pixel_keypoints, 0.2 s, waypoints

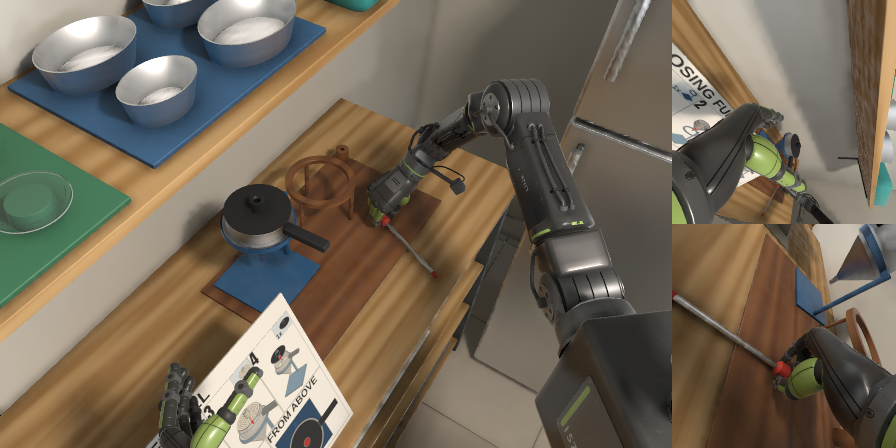R 108 -10 1385, -14 54 83, -79 44 -42, 8, tips 15 30 124, 15 62 125, 7 44 69, -10 40 61, -21 39 55. L -147 182 732, 22 -80 56, 88 -9 -47, 96, tips 15 12 123, 21 -106 124, 4 -106 125, -13 -107 122, -28 -104 102. Base. Camera 1060, 3 -65 -76

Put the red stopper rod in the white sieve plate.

R559445497550488497543493499t502519494i503482494m500500498r500500498l500500499 L341868500416726500341722500t500500500
